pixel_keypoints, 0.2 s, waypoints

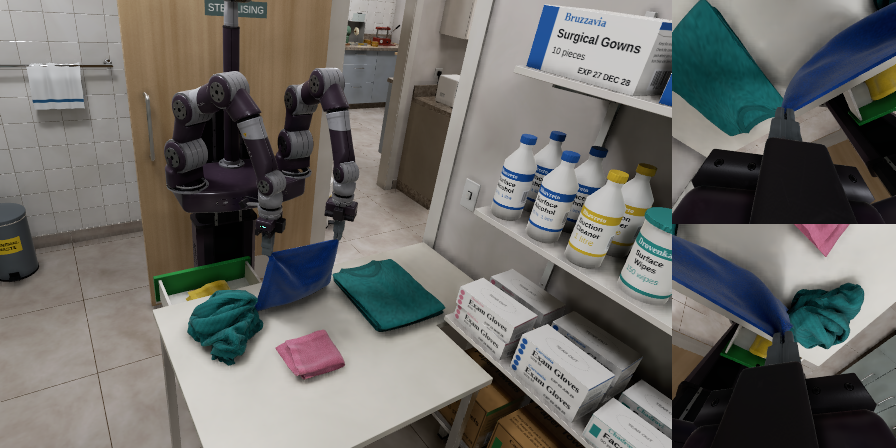R -206 79 1391, -12 86 49, -25 45 -86, 4. L 7 36 1510, -11 86 49, -96 -21 16, 2. Base. Camera 1815, 10 -87 -48

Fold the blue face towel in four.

R436502494436552492434555497 L508481495503529494506530495 B500500500
